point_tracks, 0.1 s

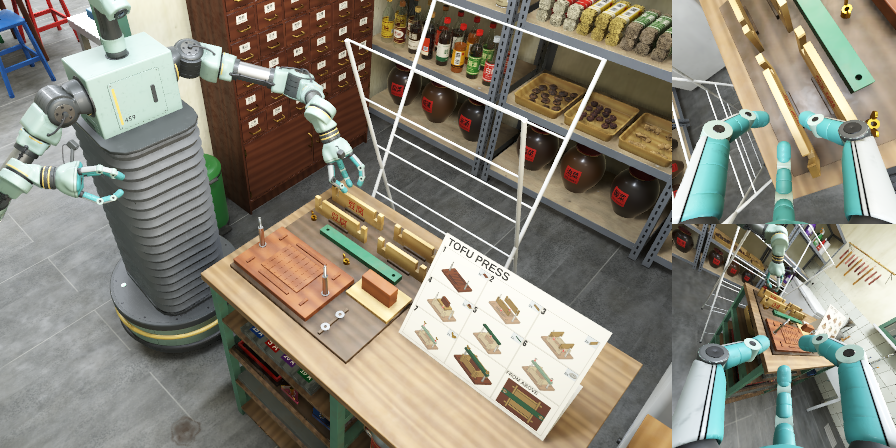R -579 -112 1519, 96 4 28, 21 52 -83, 39, tips 0 -28 146, 24 14 147, -24 14 147. L 45 -121 1755, 39 88 29, -71 48 -52, 39, tips 0 28 147, 24 -14 147, -24 -14 147. Base. Camera 1243, 1 -72 -69
0: (68.1, 177.9, 1.485)
1: (118.3, 175.8, 1.543)
2: (116.1, 186.0, 1.494)
3: (0.000, -0.028, 0.146)
4: (0.024, 0.014, 0.147)
5: (-0.024, 0.014, 0.147)
10: (334.5, 147.9, 1.721)
11: (343.0, 187.9, 1.740)
12: (356.4, 179.3, 1.771)
13: (0.000, 0.028, 0.147)
14: (0.024, -0.014, 0.147)
15: (-0.024, -0.014, 0.147)
base: (0.000, 0.000, 0.000)

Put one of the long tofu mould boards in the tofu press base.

0: (68.1, 177.8, 1.485)
1: (118.3, 175.6, 1.543)
2: (116.1, 185.9, 1.494)
10: (335.5, 152.5, 1.727)
11: (344.3, 192.2, 1.747)
12: (357.4, 183.3, 1.777)
